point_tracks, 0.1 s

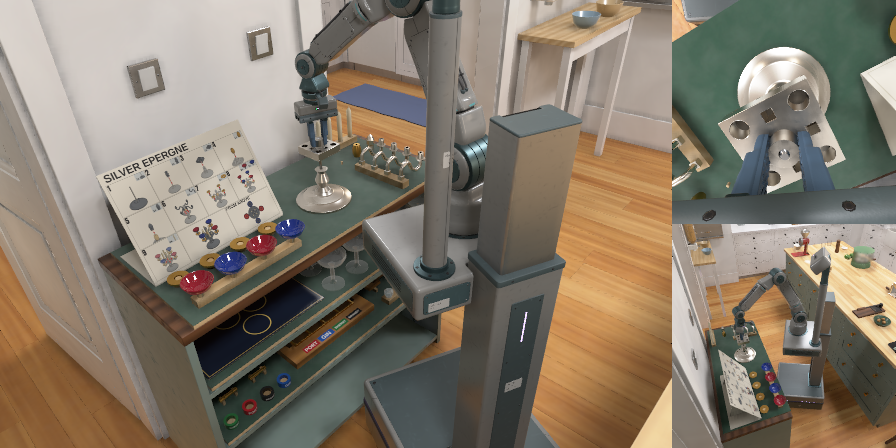R -49 -237 1500, 6 83 56, -92 26 -28, 24. Base. Camera 839, -7 -83 -55
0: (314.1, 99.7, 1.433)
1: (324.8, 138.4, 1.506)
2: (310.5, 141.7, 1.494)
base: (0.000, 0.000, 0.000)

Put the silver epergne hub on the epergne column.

0: (315.0, 110.2, 1.450)
1: (321.8, 148.8, 1.520)
2: (315.2, 150.4, 1.514)
